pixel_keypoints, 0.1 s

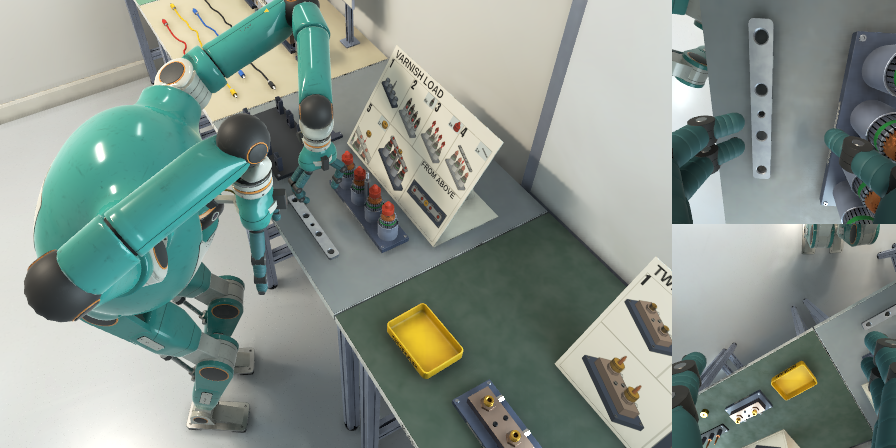R -116 39 997, 4 65 76, 1 -76 65, 126, tips 0 -75 146, 12 74 147, -12 74 147. L -40 -79 1443, 1 66 75, 88 -37 31, 64, tips 0 42 142, 12 -39 140, -12 -40 141. Base. Camera 1144, -4 -65 -76

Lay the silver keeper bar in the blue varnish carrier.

R419460500 L477409505492457503465472505t500492490i500504493m500510489 B500500500
